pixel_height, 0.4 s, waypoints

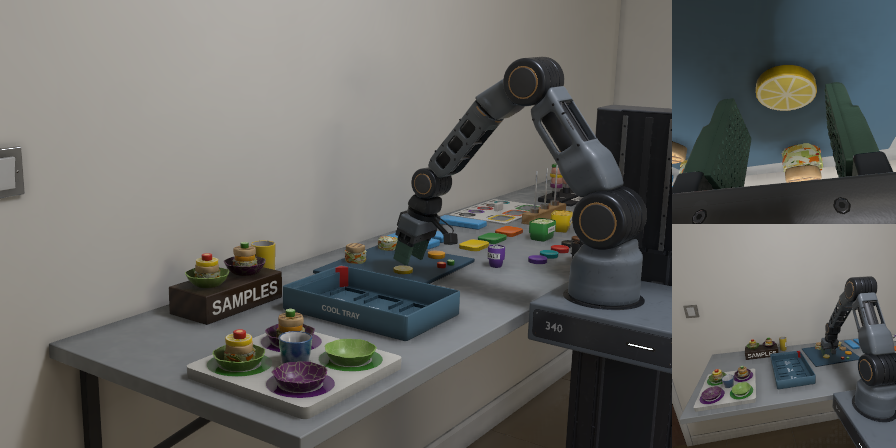R 175 555 2037, -23 96 18, -61 0 -79, 53. Base. Camera 609, 0 23 97, 100 -1 0

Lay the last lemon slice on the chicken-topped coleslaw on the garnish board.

R401262031500500500496 B500500500
